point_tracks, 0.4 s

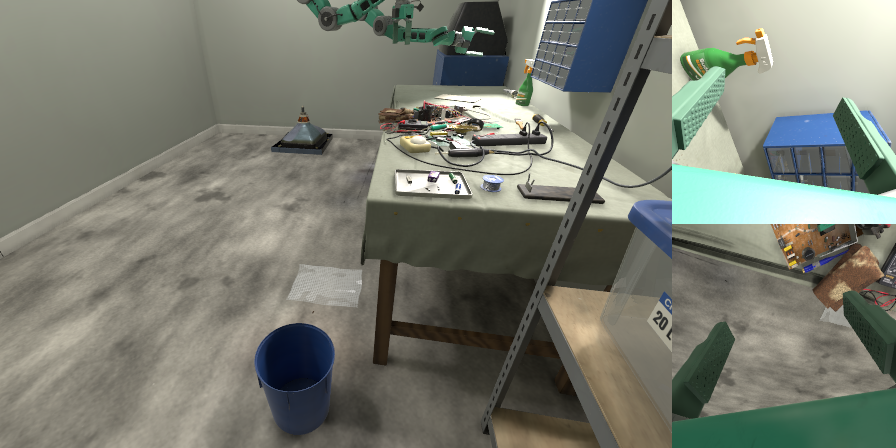R 301 -845 1514, 4 85 53, 33 49 -81, 104. L 771 -929 1688, 99 13 5, 11 -52 -84, 104. Base. Camera 1118, -1 -85 -52
0: (401.7, 9.1, 1.451)
1: (393.7, 39.6, 1.564)
2: (406.9, 40.6, 1.464)
10: (462.0, 39.1, 1.682)
11: (490.8, 30.5, 1.636)
12: (478.7, 54.3, 1.741)
base: (0.000, 0.000, 0.000)

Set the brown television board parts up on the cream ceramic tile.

0: (401.7, 9.1, 1.451)
1: (393.6, 39.6, 1.564)
2: (406.9, 40.6, 1.464)
10: (461.6, 39.4, 1.641)
11: (489.7, 26.7, 1.546)
12: (484.8, 53.0, 1.643)
